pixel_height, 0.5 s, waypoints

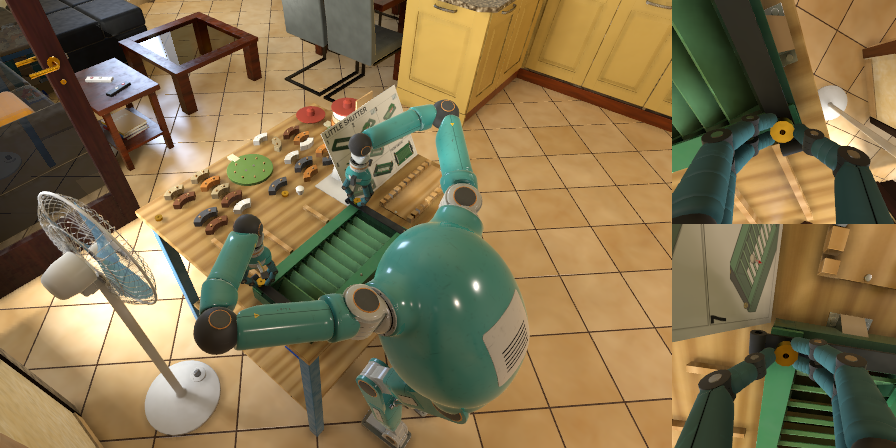R 70 1040 1059, -1 100 0, 88 1 -48, 15, tips 0 -16 144, 12 15 146, -12 16 146. L -225 1040 718, 0 100 0, -90 0 -44, 16, tips 0 17 145, 12 -15 146, -12 -17 146. Base. Camera 1122, 0 74 67, 100 0 0

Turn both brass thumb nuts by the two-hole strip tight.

R356198082499625500485t500512494i500493498m500491497 L260280082500625499485t500488495i500507498m500510497 B500500500
